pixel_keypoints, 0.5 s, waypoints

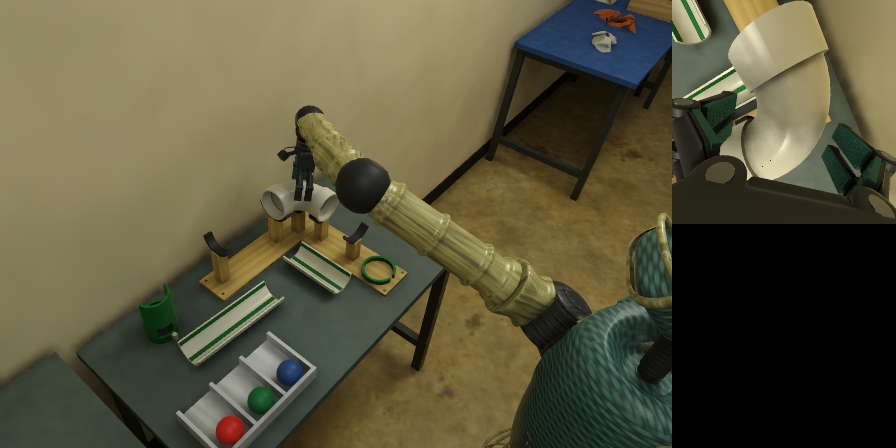R -107 -107 1660, -15 81 57, -12 -58 80, 112. Base. Camera 1262, 5 -72 -69

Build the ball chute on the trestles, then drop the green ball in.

R470342445466415445463383449 B500500500
